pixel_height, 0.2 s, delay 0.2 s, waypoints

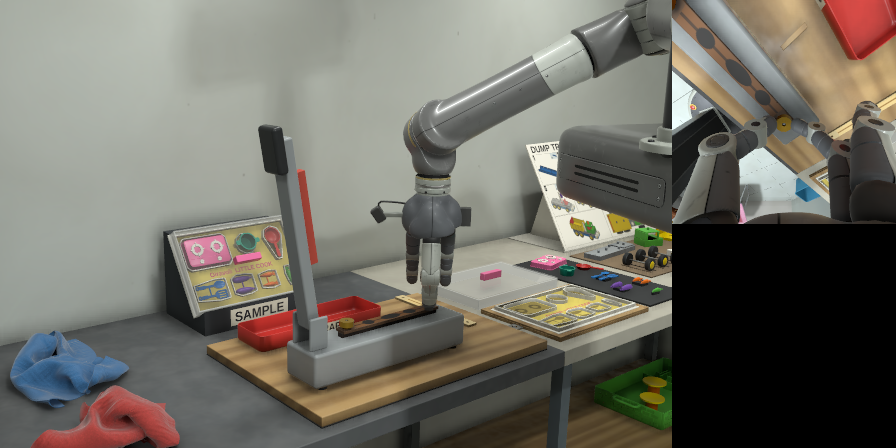R 163 428 1318, 0 100 0, 10 0 99, 18, tips 0 -22 175, 30 102 174, 0 20 177, -30 99 175. Camera 543, 0 23 97, 100 -1 0

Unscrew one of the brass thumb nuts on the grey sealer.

R428292114500382500486t500507498i500506496m500487495r500500500
